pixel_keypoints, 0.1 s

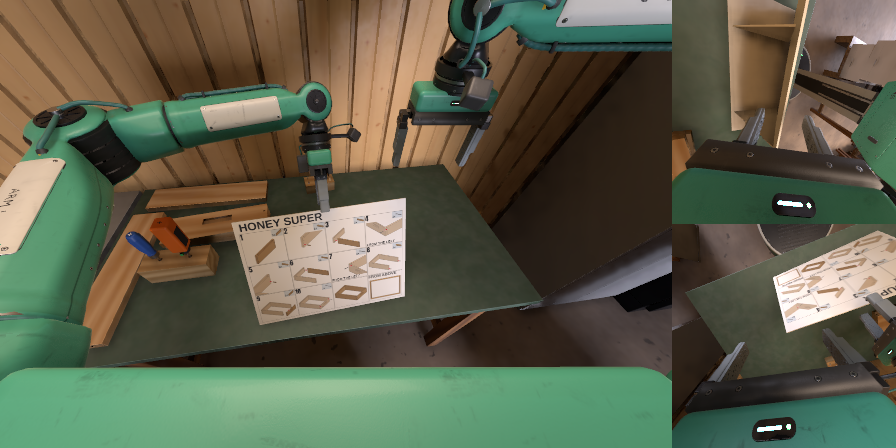R 172 -122 420, 0 64 77, -100 0 0, 110. L -31 -49 536, 10 93 35, 17 34 -93, 56. Base. Head 0 50. Camera 1459, 0 -64 -77

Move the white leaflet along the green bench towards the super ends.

R617294500626400500557400500 L482408519
